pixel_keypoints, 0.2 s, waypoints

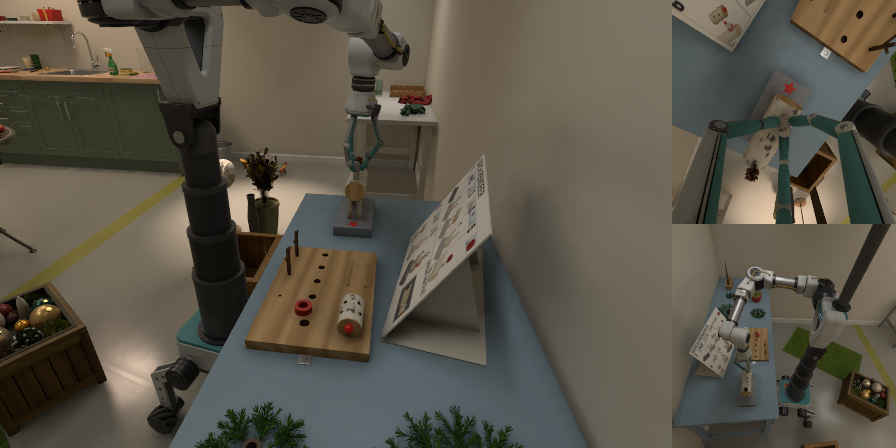R 58 -160 1038, -5 88 48, -99 -11 10, 15, tips 0 -13 199, 12 7 200, -13 7 200. Base. Camera 511, 1 -89 -46

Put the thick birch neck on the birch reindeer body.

R523348500528414499511412500t500493500i506503500m494503500 B500499500
